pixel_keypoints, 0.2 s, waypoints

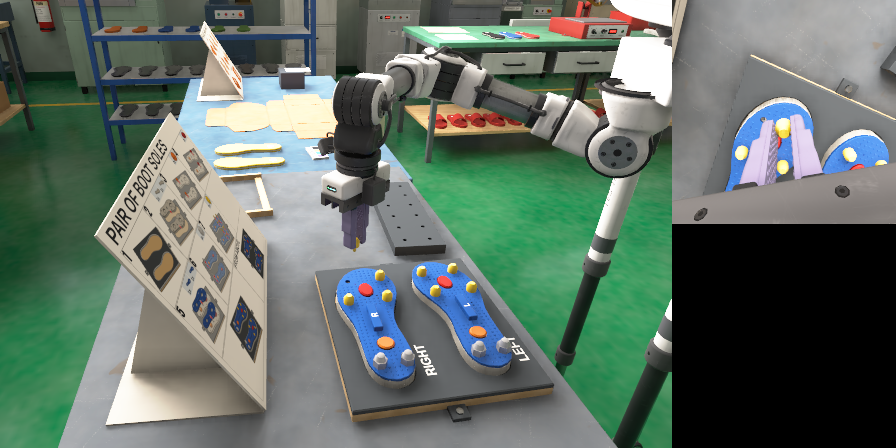R 31 23 816, -1 88 48, 68 -35 65, 14. Base. Camera 510, 2 -88 -48

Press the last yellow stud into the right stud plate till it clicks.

R514446481508551488516544477 B500500500
